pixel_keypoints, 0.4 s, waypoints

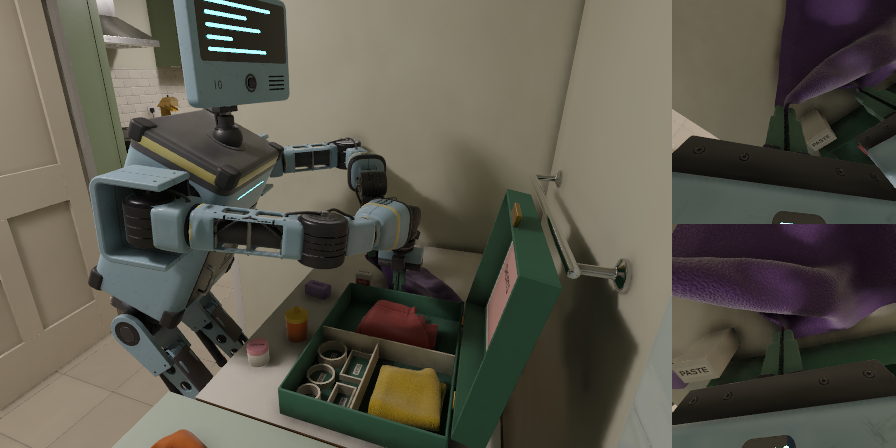R 172 176 1054, 0 93 37, 94 13 -32, 2. L 105 83 1145, 1 93 36, 23 34 -91, 3. Base. Camera 1389, 0 -93 -36

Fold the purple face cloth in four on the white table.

R575503467569565466575565471 L536464484535525480534520488 B500500500
